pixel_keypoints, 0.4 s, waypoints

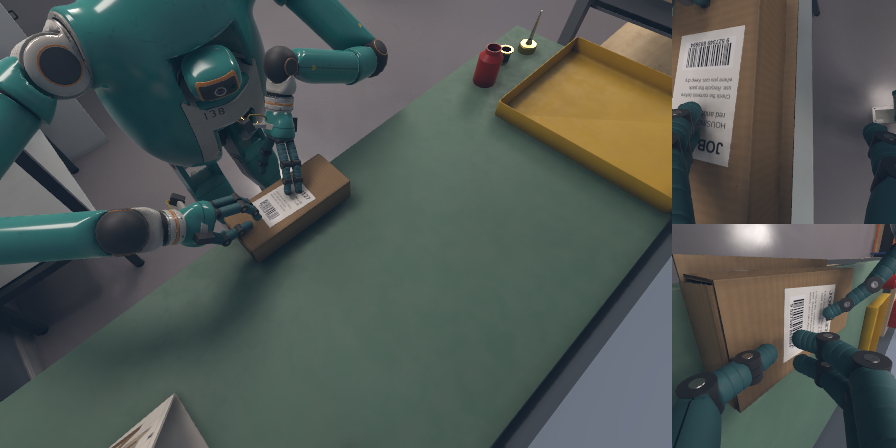R -173 -8 767, 64 -9 76, 42 -79 -45, 12, tips 0 -14 145, 12 14 146, -12 15 147. L -133 -104 869, -9 91 40, -57 -38 73, 126, tips 0 75 145, 12 -74 147, -12 -78 144. Base. Camera 716, -6 -52 -85

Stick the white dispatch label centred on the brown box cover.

R358502504409507507416481500t500488503i500499500m500500500 L447348507431415504461442513t500500500i500500500m500511504 B500500500
